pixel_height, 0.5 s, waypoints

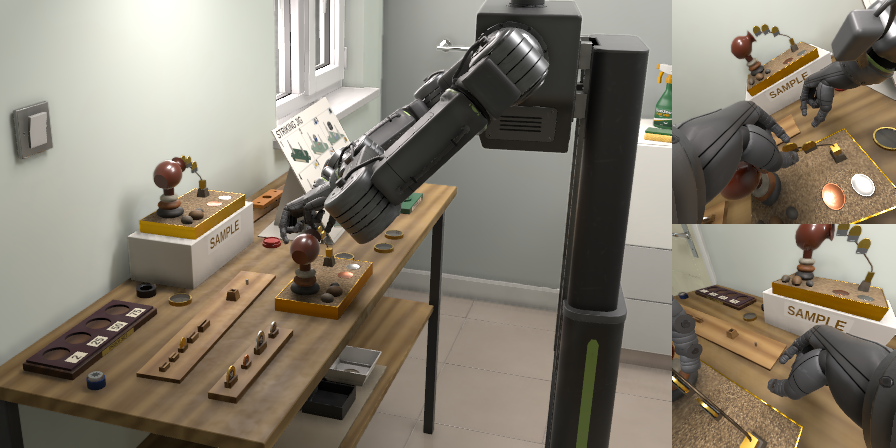R -84 643 1699, -9 80 -60, -99 0 15, 14, tips 13 20 104, 13 58 105, 5 36 62, -8 34 55, -18 33 50. L -28 588 1628, 0 97 23, 97 5 -24, 7, tips 12 -25 105, 13 -53 105, 6 -36 60, -9 -34 54, -18 -33 49. Base. Camera 721, 0 34 94, 100 0 0

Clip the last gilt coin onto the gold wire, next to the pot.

R292239082500500500499t500500499i500500500m500500500r500500500l500500499 L319216154500500500499t500499499i500500500m500499502r500501502l500500500 B500500500
